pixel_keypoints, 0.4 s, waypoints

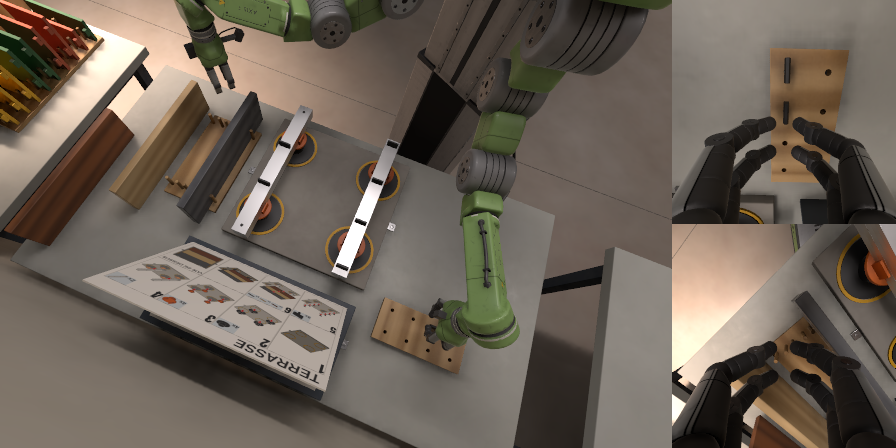R -316 -392 874, -6 32 94, 46 85 -26, 13, tips 19 -15 146, 18 15 146, -18 15 146, -18 -15 146. L 253 249 787, -6 33 94, -38 86 -32, 17, tips 19 17 146, 18 -17 147, -18 -16 147, -18 17 146. Base. Camera 1691, 6 -33 -94

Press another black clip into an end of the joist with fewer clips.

R372232500383279501389296499t500499500i500500500m500500500r500500500 L616645518595660514600635517t500500500i500499500m500500499r500500500 B500500500
